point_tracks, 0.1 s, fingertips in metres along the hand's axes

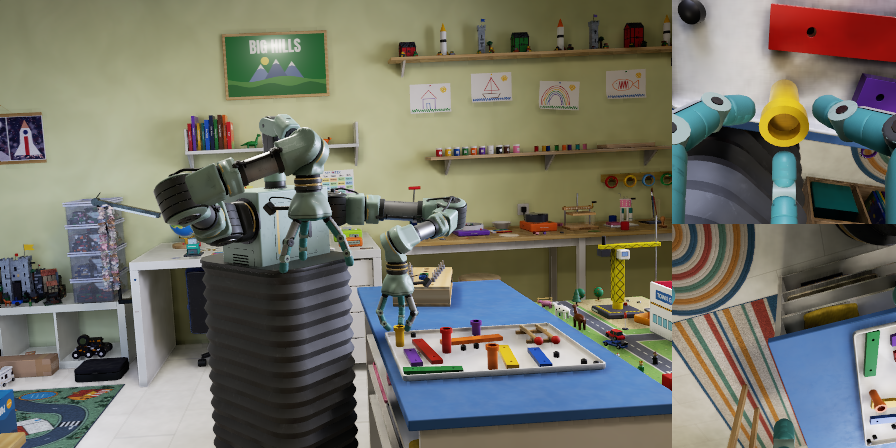R -51 78 1351, 5 99 11, 68 -11 72, 142, tips 0 -82 147, 71 41 147, -71 41 147. L 178 285 1778, 4 99 11, 69 5 -72, 44, tips 0 30 146, 26 -15 147, -26 -15 147. Base. Camera 557, -5 -99 -11
0: (308.3, 203.8, 1.337)
1: (283.3, 265.5, 1.292)
2: (336.7, 253.7, 1.410)
3 thumb: (0.000, -0.082, 0.147)
4 index: (0.071, 0.041, 0.147)
5 middle: (-0.071, 0.041, 0.147)
10: (396.5, 282.1, 1.764)
11: (406.6, 325.6, 1.755)
12: (389.3, 321.9, 1.801)
13 thumb: (0.000, 0.030, 0.146)
14 index: (0.026, -0.015, 0.147)
15 middle: (-0.026, -0.015, 0.147)
base: (0.000, 0.000, 0.000)

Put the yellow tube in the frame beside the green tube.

0: (308.1, 203.8, 1.338)
1: (283.1, 265.4, 1.292)
2: (336.6, 253.6, 1.410)
10: (396.5, 282.2, 1.764)
11: (406.0, 325.6, 1.757)
12: (390.0, 322.1, 1.799)
13 thumb: (0.000, 0.026, 0.146)
14 index: (0.023, -0.013, 0.147)
15 middle: (-0.022, -0.013, 0.147)
